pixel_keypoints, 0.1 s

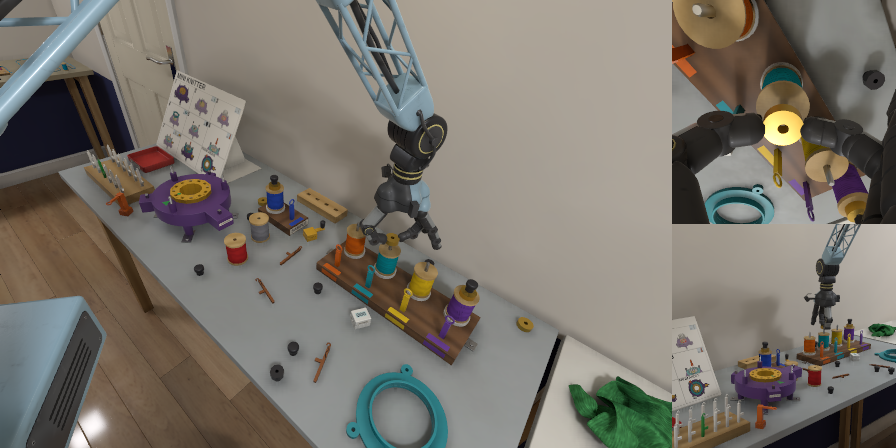R 135 39 785, -5 77 64, 97 -11 21, 28, tips 0 -28 158, 30 102 174, 0 24 160, -30 102 173. Base. Camera 645, 8 -77 -63

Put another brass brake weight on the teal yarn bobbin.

R564465505548527507561524503t500505498i500506496m500493497r500500500 B500500500
